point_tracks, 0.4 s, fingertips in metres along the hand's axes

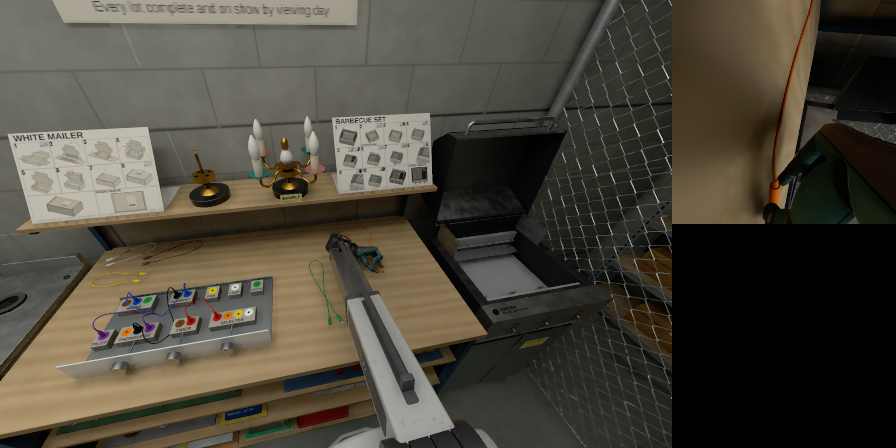R 191 196 1071, 62 78 -9, 69 -48 54, 7, tips 15 29 122, 15 66 123, 6 36 87, -9 31 78, -18 32 70. Base. Camera 825, 0 -79 -61
0: (360.9, 245.6, 1.082)
1: (376.0, 268.6, 1.064)
2: (379.6, 265.1, 1.078)
3 thumb: (0.015, 0.029, 0.122)
4 index: (0.015, 0.066, 0.123)
5 middle: (0.006, 0.036, 0.087)
6 ring: (-0.009, 0.031, 0.078)
7 little: (-0.018, 0.032, 0.070)
base: (0.000, 0.000, 0.000)

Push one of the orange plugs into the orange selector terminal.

0: (360.8, 246.6, 1.086)
1: (375.9, 269.5, 1.068)
2: (379.4, 266.0, 1.082)
3 thumb: (0.016, 0.029, 0.122)
7 little: (-0.018, 0.033, 0.071)
